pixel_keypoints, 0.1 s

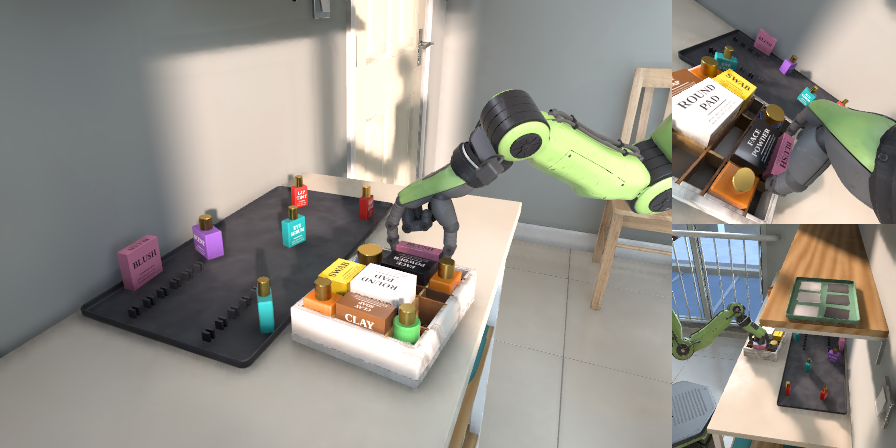R 124 39 725, 1 91 42, -85 -21 48, 41, tips 16 9 124, 15 86 125, 6 45 63, -10 43 55. Base. Camera 1189, -1 -91 -41

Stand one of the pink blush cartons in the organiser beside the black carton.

R588422500597543505567531495t500505500i500496500m500500500r500500500 B500500500
